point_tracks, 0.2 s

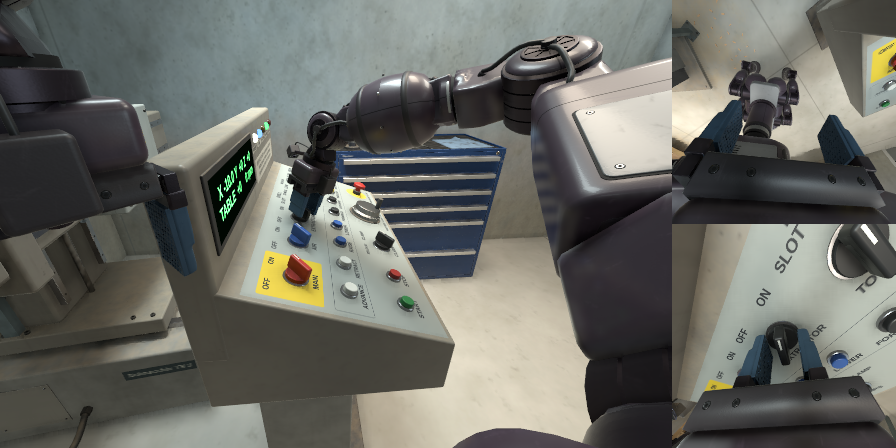R -72 -36 633, -34 85 40, 61 -12 78, 34. L -151 38 172, 0 89 45, 64 -35 68, 94. Camera 1272, 0 -89 -45
0: (320.0, 155.9, 0.586)
1: (294.2, 207.7, 0.612)
2: (311.0, 205.8, 0.654)
10: (-29.8, 56.7, 0.118)
11: (180.8, 247.4, 0.211)
12: (-65.2, 345.9, 0.133)

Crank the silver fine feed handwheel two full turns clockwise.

0: (324.3, 147.7, 0.581)
1: (296.7, 200.5, 0.604)
2: (316.0, 199.0, 0.652)
10: (-29.7, 57.2, 0.118)
11: (180.8, 247.6, 0.211)
12: (-65.1, 346.2, 0.133)
